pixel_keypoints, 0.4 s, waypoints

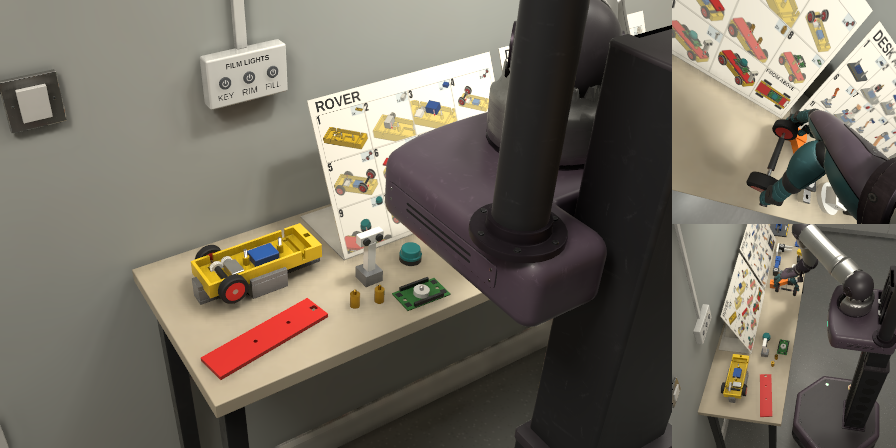R 420 -62 1471, 1 81 58, -42 -52 74, 96, tips 15 -17 121, 21 112 121, 4 110 124, -13 103 122, -28 102 103. Base. Camera 884, -1 -82 -57

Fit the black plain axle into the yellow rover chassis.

R694359441704470441665425444t498509502i499486504m500493501r501499500l500500500 B500500500
